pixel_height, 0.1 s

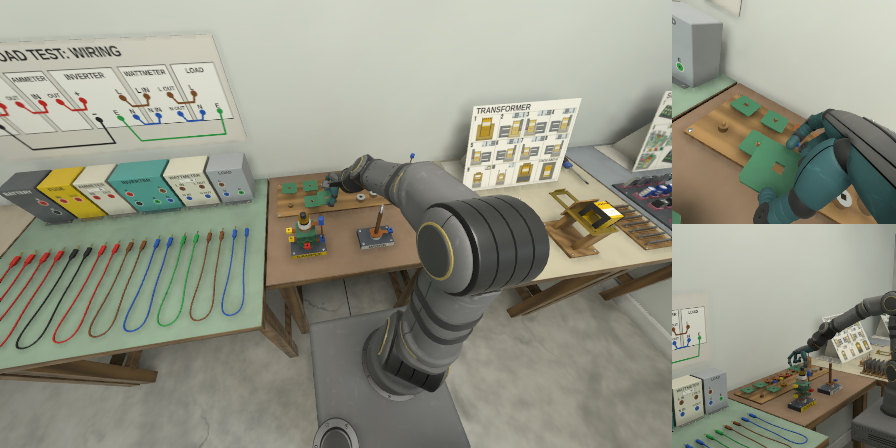R -29 489 487, -39 92 -5, -15 0 99, 32, tips 13 9 94, 13 69 95, 5 38 53. Base. Head -10 52. Camera 614, 0 79 62, 100 0 0

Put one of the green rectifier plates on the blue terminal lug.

R346196152500499500485t500504500i500496500m500500500 B500500500
